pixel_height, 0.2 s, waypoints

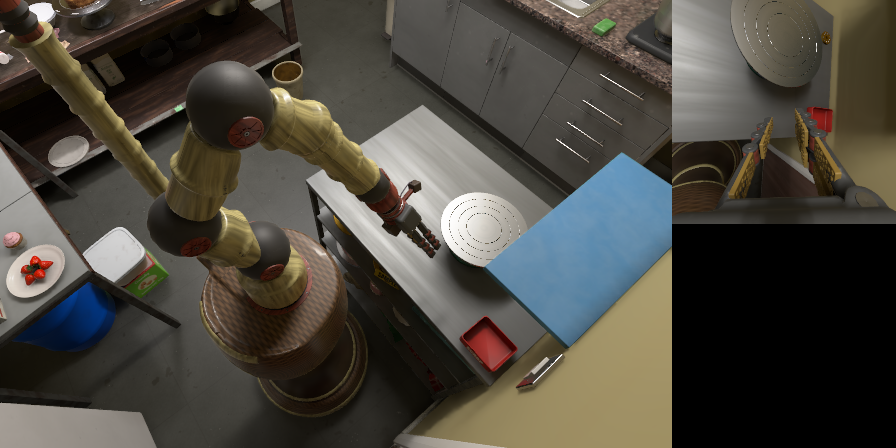R 189 930 432, 54 83 -15, 60 -50 -62, 36. Base. Camera 1146, -5 88 47, 100 6 0

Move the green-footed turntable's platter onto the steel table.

R427234203486501490500 B500500500
